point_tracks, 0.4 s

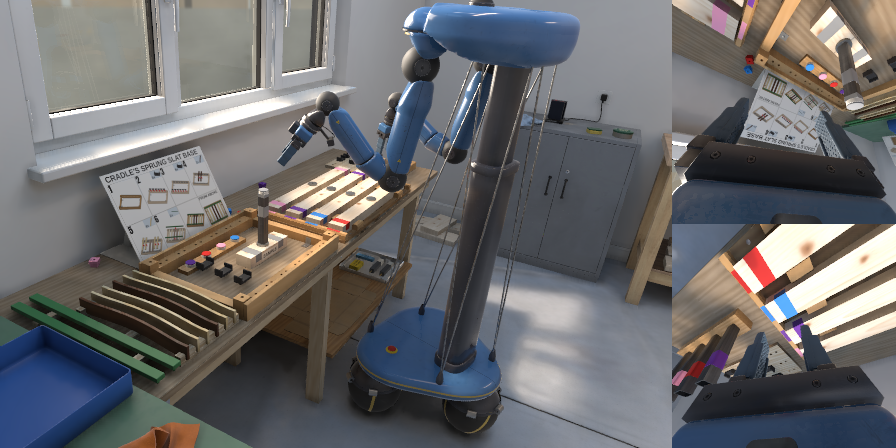R 208 -323 2240, -19 81 56, -76 24 -61, 46. L -167 -222 1690, -63 69 35, -5 41 -91, 94. Base. Camera 790, 7 -91 -41
0: (389.8, 123.5, 2.173)
1: (388.1, 147.6, 2.260)
2: (377.4, 149.9, 2.220)
10: (306.5, 127.7, 1.649)
11: (281.5, 160.5, 1.638)
12: (286.3, 150.4, 1.742)
base: (0.000, 0.000, 0.000)

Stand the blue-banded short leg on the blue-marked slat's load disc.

0: (396.2, 110.4, 2.253)
1: (394.9, 134.7, 2.336)
2: (381.8, 133.9, 2.312)
10: (306.4, 127.7, 1.649)
11: (281.5, 160.5, 1.638)
12: (286.3, 150.5, 1.742)
